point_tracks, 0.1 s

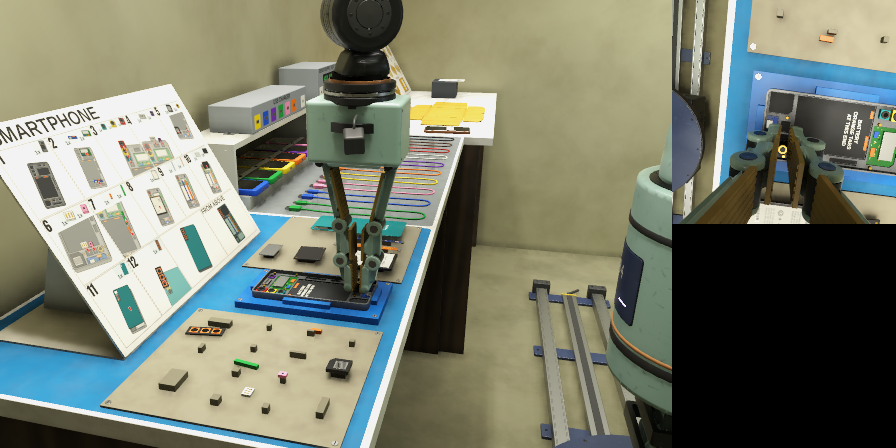R 32 68 803, 1 94 34, -97 -8 25, 9. Camera 1181, -1 -94 -35
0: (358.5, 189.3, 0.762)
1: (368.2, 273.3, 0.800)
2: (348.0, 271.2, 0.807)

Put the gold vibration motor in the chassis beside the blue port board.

0: (358.5, 189.3, 0.762)
1: (369.3, 273.5, 0.800)
2: (346.8, 271.1, 0.807)
